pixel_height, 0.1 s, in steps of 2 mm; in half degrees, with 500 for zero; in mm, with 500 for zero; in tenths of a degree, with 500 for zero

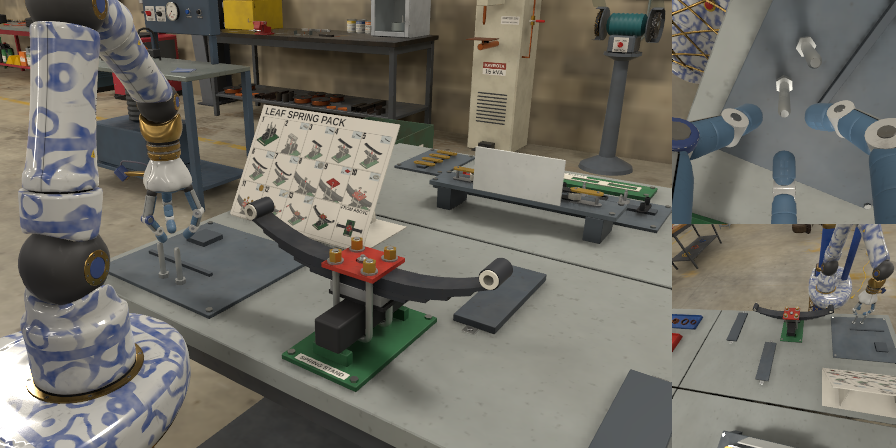R -323 459 1109, 0 100 0, 61 0 79, 36, tips 0 -26 147, 23 13 147, -23 13 146. Base. Camera 1441, -1 38 93, 100 2 0

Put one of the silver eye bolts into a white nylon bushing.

R174239482500500500501t500500500i500501500m500500500
